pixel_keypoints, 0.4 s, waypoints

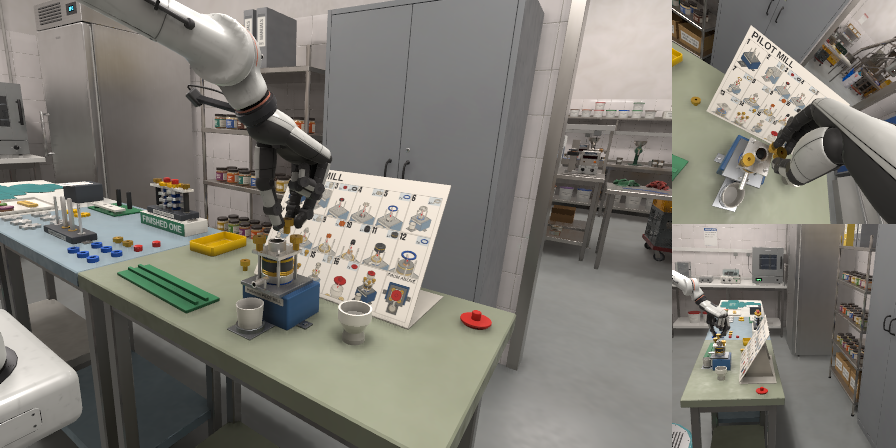R -90 -12 705, -4 97 24, 66 -16 73, 15, tips 21 47 176, 34 84 178, 9 84 178, -14 60 80, -31 59 72. Base. Camera 371, 5 -97 -25

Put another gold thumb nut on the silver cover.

R442395568437488575444486559t501513497i499493498m500495498r500500500l501500500 B500500500
